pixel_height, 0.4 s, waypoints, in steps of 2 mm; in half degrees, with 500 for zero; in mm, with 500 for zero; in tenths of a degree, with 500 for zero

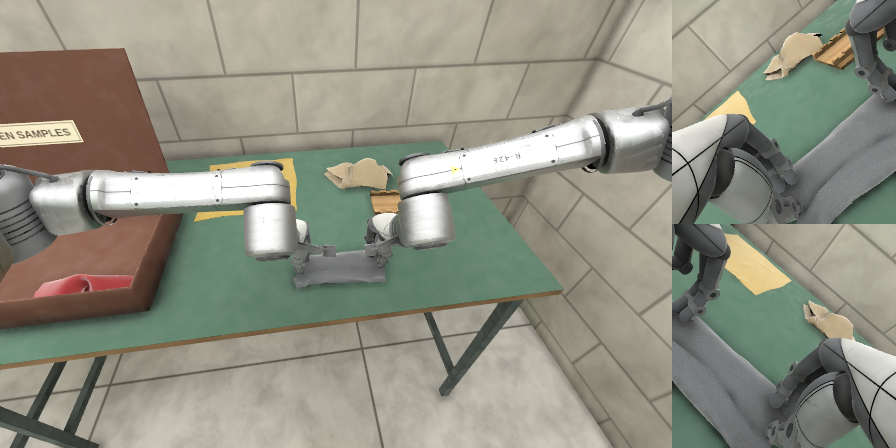R 94 513 433, 0 100 2, -26 -2 97, 14, tips 16 36 134, 25 66 136, 7 66 135, -11 44 71. L -77 513 418, 0 100 2, -2 2 -100, 13, tips 16 -36 134, 25 -65 136, 7 -66 136, -11 -43 71. Base. Camera 1374, 0 69 73, 100 0 0

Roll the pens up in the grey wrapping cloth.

R377260424500500500501t500499500i500500500m500500500r500500500 L300265424500500500501t500500500m500500500r500500500 B500500500
